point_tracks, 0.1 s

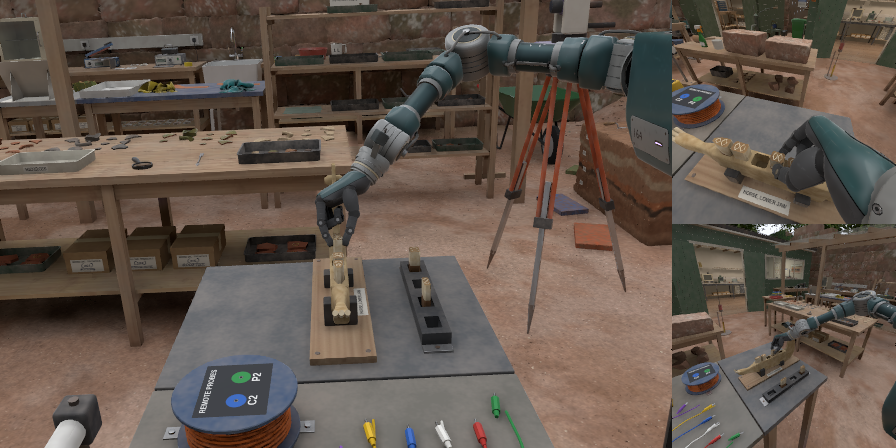R 2 29 1130, 3 98 -21, -100 4 3, 5, tips 15 32 124, 16 59 125, 7 45 63, -10 43 56, -22 42 51. Base. Camera 558, -4 -94 -35
0: (334.0, 177.4, 1.155)
1: (342.7, 238.1, 1.129)
2: (329.5, 238.6, 1.130)
3: (0.015, 0.032, 0.124)
4: (0.016, 0.059, 0.125)
5: (0.007, 0.045, 0.063)
6: (-0.010, 0.043, 0.056)
7: (-0.022, 0.042, 0.051)
base: (0.000, 0.000, 0.000)

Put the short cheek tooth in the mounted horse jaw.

0: (334.2, 180.4, 1.157)
1: (341.5, 241.1, 1.131)
2: (331.0, 241.5, 1.132)
3: (0.016, 0.043, 0.120)
4: (0.017, 0.048, 0.121)
5: (0.006, 0.045, 0.062)
